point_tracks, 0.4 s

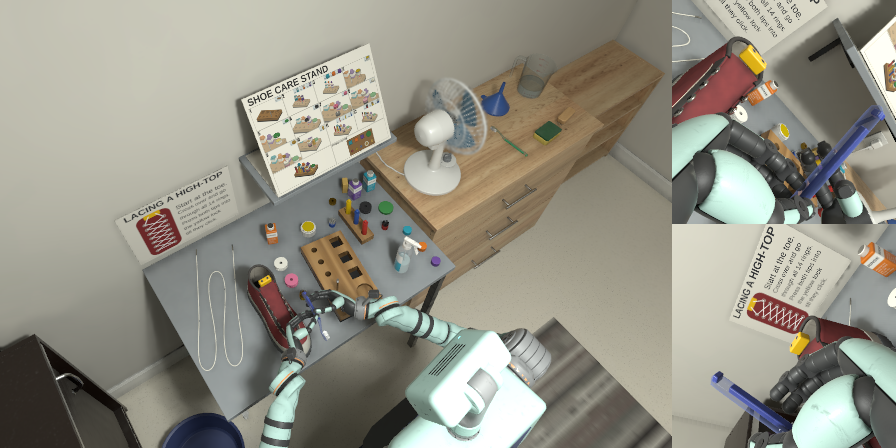R -60 218 1366, -85 21 -48, -52 -45 73, 28, tips 13 19 105, 18 60 105, 3 60 105. L -63 246 1380, 70 -62 34, 64 35 -69, 5, tips 14 -27 104, 18 -46 105, 3 -44 105. Base. Camera 1505, 3 -55 -83
0: (350.1, 292.5, 1.423)
1: (316.8, 309.8, 1.349)
2: (308.2, 299.7, 1.383)
3: (0.013, 0.019, 0.105)
4: (0.018, 0.060, 0.105)
5: (0.003, 0.060, 0.105)
10: (278.8, 345.2, 1.339)
11: (314.6, 316.2, 1.372)
12: (309.0, 311.8, 1.389)
13: (0.014, -0.027, 0.104)
14: (0.018, -0.046, 0.105)
15: (0.003, -0.044, 0.105)
base: (0.000, 0.000, 0.000)

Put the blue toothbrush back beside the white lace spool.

0: (349.6, 290.2, 1.420)
1: (316.3, 309.5, 1.349)
2: (308.0, 300.1, 1.382)
3: (0.013, 0.022, 0.105)
4: (0.018, 0.058, 0.105)
5: (0.003, 0.058, 0.105)
10: (278.9, 345.2, 1.339)
11: (314.1, 315.7, 1.374)
12: (309.6, 312.2, 1.387)
13: (0.015, -0.047, 0.097)
14: (0.017, -0.035, 0.101)
15: (0.004, -0.035, 0.100)
